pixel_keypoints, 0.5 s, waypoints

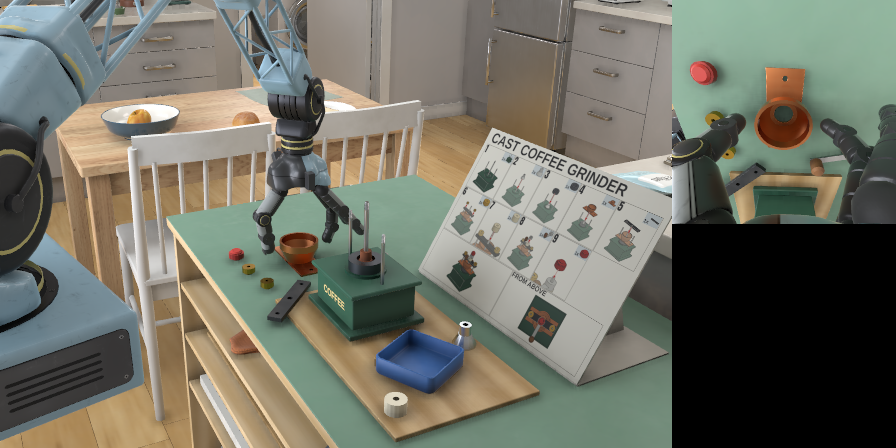R -72 27 1496, 0 92 39, 90 -17 40, 100, tips 0 -63 176, 30 119 161, 0 60 178, -30 120 161. Camera 1445, 0 -92 -39

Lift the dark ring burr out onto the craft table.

R473413462448511464498497461t500510500i500505496m500490500r500504496
